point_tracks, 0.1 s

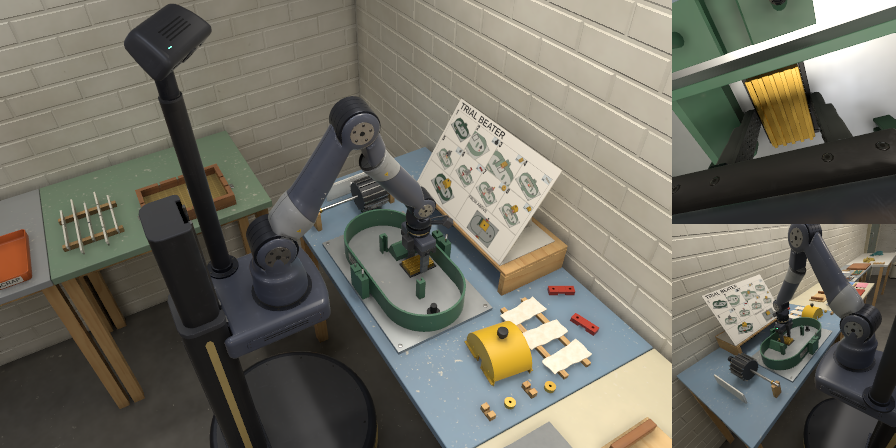R 238 109 1612, 7 74 67, 44 58 -69, 57. Base. Camera 1212, -7 -74 -67
0: (417.5, 230.1, 1.532)
1: (409.5, 252.1, 1.639)
2: (423.7, 268.4, 1.586)
base: (0.000, 0.000, 0.000)

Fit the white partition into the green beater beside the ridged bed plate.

0: (417.6, 223.8, 1.517)
1: (408.8, 245.5, 1.626)
2: (424.6, 263.6, 1.568)
